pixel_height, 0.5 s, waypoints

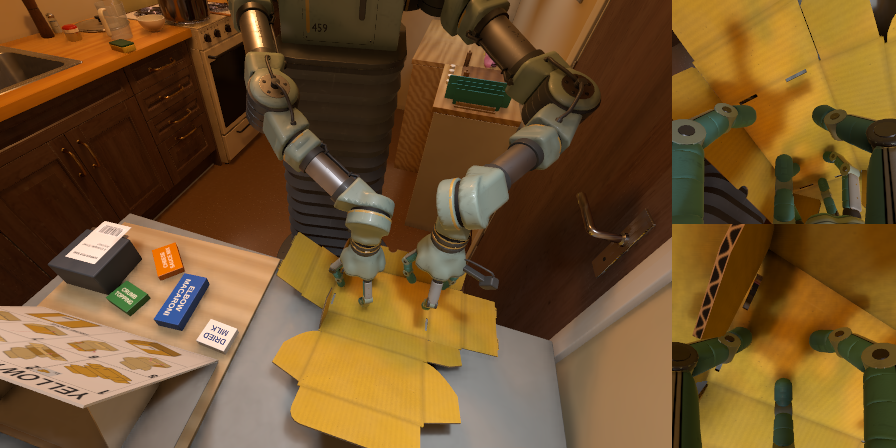R 70 632 408, -1 100 0, 96 1 -29, 56, tips 0 -40 146, 30 16 145, -30 16 145. L 203 555 357, 0 100 0, -24 0 -97, 56, tips 0 37 146, 31 -18 146, -30 -17 146. Base. Camera 649, 2 72 70, 100 -3 0

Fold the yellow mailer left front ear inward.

R357288006500499499505t500501500i503503502m496503502 L448269093500452500498t500499501i500500501m500500501 B500500500
